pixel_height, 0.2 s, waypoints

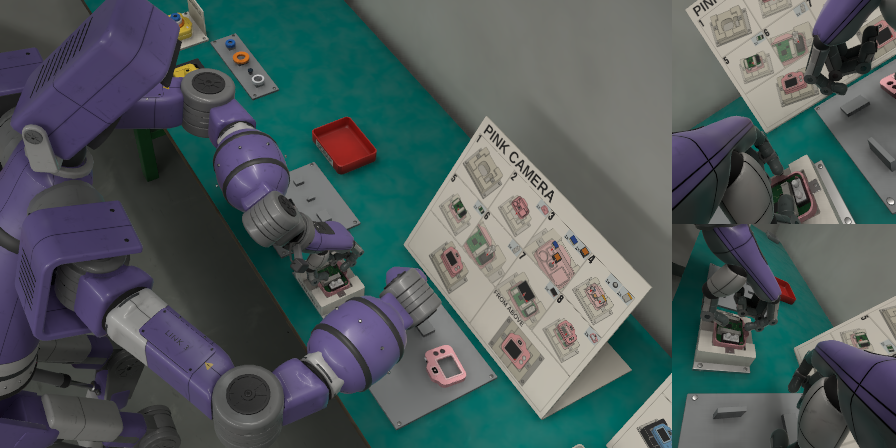R 106 1357 946, 0 100 1, 8 -1 100, 27, tips 16 18 106, 16 77 108, 6 43 74, -10 40 66. L 2 1378 1044, 2 100 -4, -84 0 -54, 13, tips 17 -27 106, 18 -67 108, 6 -44 74, -10 -40 66. Base. Camera 1437, 0 76 64, 100 0 0

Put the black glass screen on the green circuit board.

R395314080500500500499t500500500i500500500m500500500r500501499 L331270063500500500499t500500501i500500500m500500500r500500500 B500500500
